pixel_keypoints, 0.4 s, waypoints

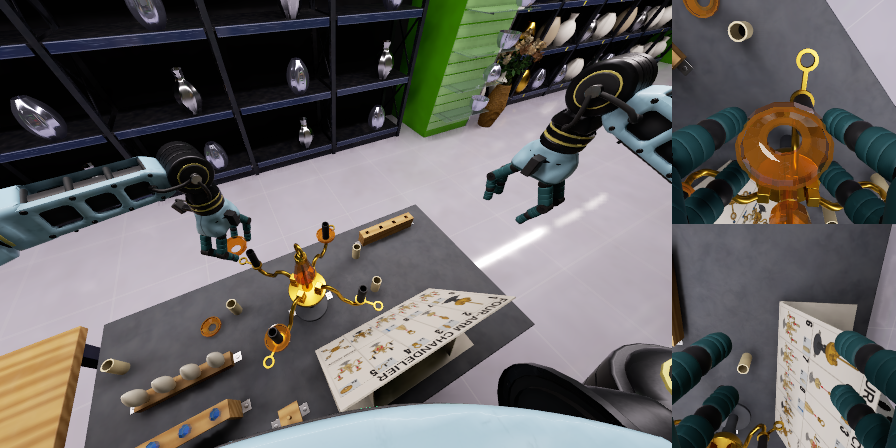R 365 -45 474, 0 64 77, 50 67 -55, 58, tips 18 -37 131, 19 37 131, -19 37 131, -19 -37 131. L -243 50 539, 1 65 76, 25 -74 62, 42, tips 18 30 131, 19 -29 131, -19 -29 131, -19 29 131. Base. Head -10 50. Camera 736, 0 -64 -77

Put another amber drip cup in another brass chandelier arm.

R714391501655449505692486497t500500500i500500500m500501500r500499500 L394465499418508491409531508t500493499i500514497m500513496r500487497 B500500500
